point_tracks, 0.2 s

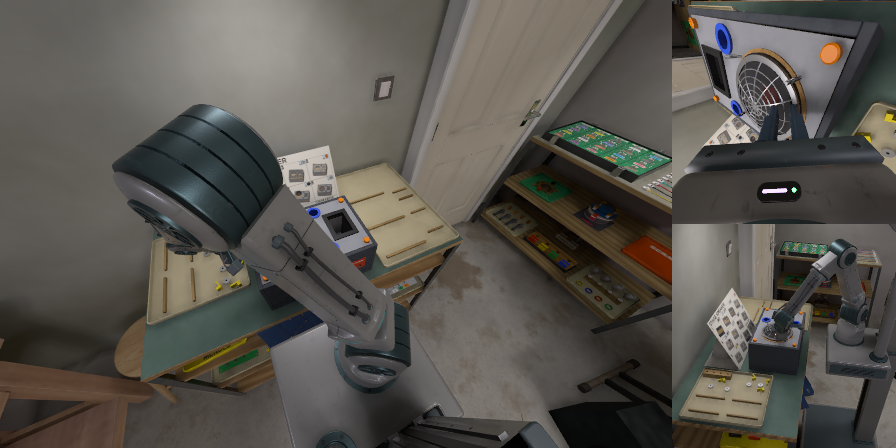R -203 69 663, 49 20 85, -62 77 17, 16. Base. Camera 1600, 0 -64 -77
0: (230.5, 241.0, 0.561)
1: (269.7, 242.0, 0.660)
2: (262.9, 251.0, 0.666)
base: (0.000, 0.000, 0.000)

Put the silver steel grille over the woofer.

0: (231.3, 241.2, 0.562)
1: (270.4, 242.2, 0.661)
2: (263.6, 251.2, 0.667)
